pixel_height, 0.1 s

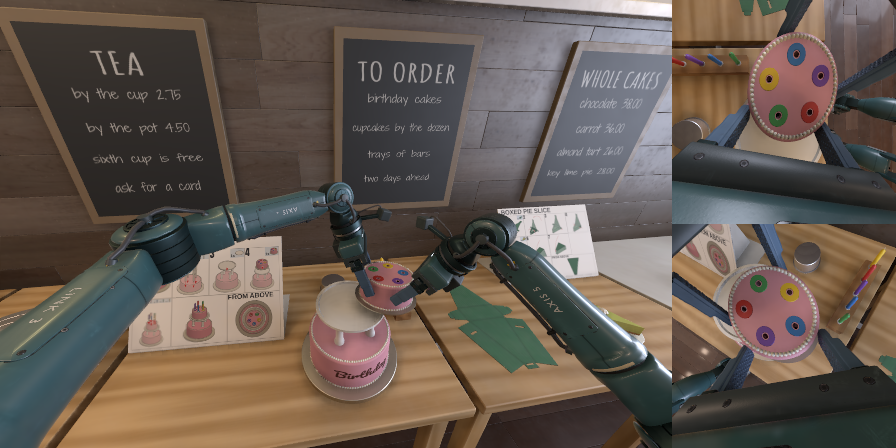R 158 331 403, -44 82 37, 64 -1 77, 88. L 77 328 435, 38 92 -5, -12 -1 -99, 88. Base. Camera 574, 0 40 92, 100 0 0

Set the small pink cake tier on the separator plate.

R391287245501514500497 L357275248499515498498 B500500500
